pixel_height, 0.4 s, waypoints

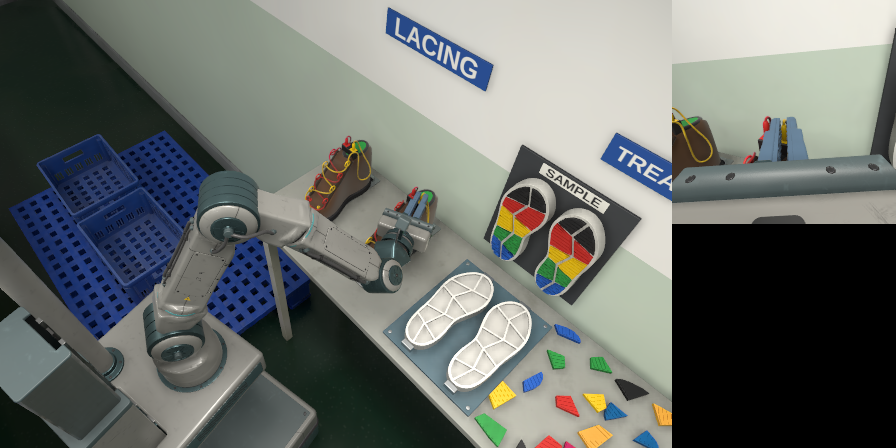R 189 838 713, 45 -2 89, 89 -2 -45, 7. Camera 1034, 0 79 61, 100 0 0

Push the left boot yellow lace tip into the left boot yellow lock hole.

R420199197499500500510
